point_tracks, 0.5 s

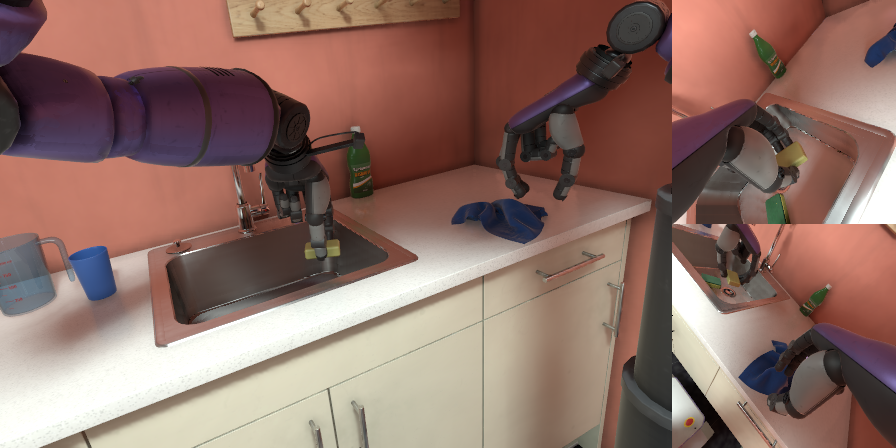R 445 -81 908, 15 93 35, -69 -16 71, 55, tips 27 36 218, 42 115 220, 11 120 219, -17 70 116, -37 69 105. L -34 43 945, 13 93 34, 0 34 -94, 46, tips 27 -44 217, 42 -116 220, 11 -116 219, -17 -75 98, -39 -73 89. Camera 1306, -12 -93 -35
0: (538.1, 131.5, 0.866)
1: (555.0, 187.8, 0.881)
2: (519.7, 184.6, 0.934)
3: (0.027, 0.036, 0.218)
4: (0.042, 0.115, 0.220)
5: (0.011, 0.120, 0.219)
6: (-0.017, 0.070, 0.116)
7: (-0.037, 0.069, 0.105)
10: (312.4, 191.5, 0.904)
11: (319.6, 247.3, 0.914)
12: (320.6, 236.3, 0.976)
13: (0.027, -0.044, 0.217)
14: (0.042, -0.116, 0.220)
15: (0.011, -0.116, 0.219)
16: (-0.017, -0.075, 0.098)
17: (-0.039, -0.073, 0.089)

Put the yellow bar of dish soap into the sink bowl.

0: (523.7, 149.6, 0.851)
1: (534.9, 205.6, 0.877)
2: (509.1, 203.5, 0.908)
3: (0.027, 0.052, 0.216)
4: (0.041, 0.106, 0.219)
5: (0.011, 0.107, 0.218)
6: (-0.017, 0.071, 0.113)
7: (-0.037, 0.069, 0.103)
10: (304.6, 238.3, 0.956)
11: (311.5, 289.0, 0.973)
12: (312.4, 278.8, 1.021)
13: (0.027, -0.052, 0.216)
14: (0.041, -0.113, 0.219)
15: (0.011, -0.113, 0.218)
16: (-0.018, -0.075, 0.097)
17: (-0.038, -0.073, 0.089)
